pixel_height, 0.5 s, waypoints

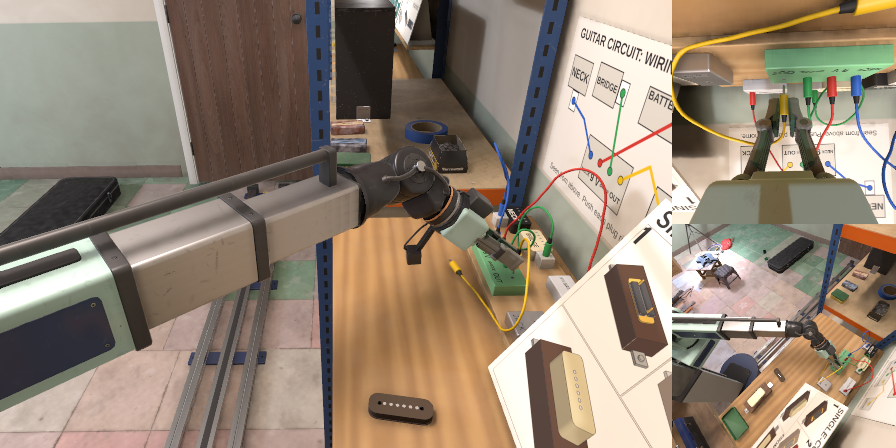R 266 431 595, 79 62 1, -1 0 100, 11. Base. Camera 510, -1 53 85, 100 1 0

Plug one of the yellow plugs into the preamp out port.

R507260069500500500489 B500500500
